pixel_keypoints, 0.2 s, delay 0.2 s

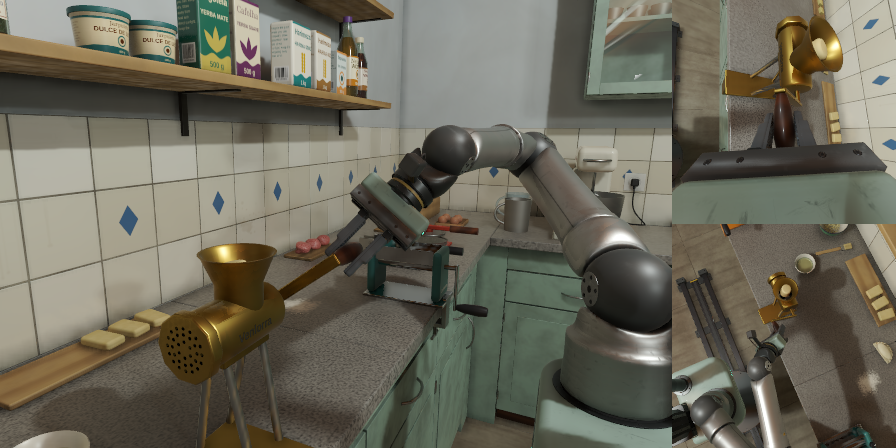R 9 50 642, -70 70 -11, -71 -67 22, 28. Camera 419, 0 -98 -20

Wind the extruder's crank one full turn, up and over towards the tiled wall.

R545449516477516532471498518
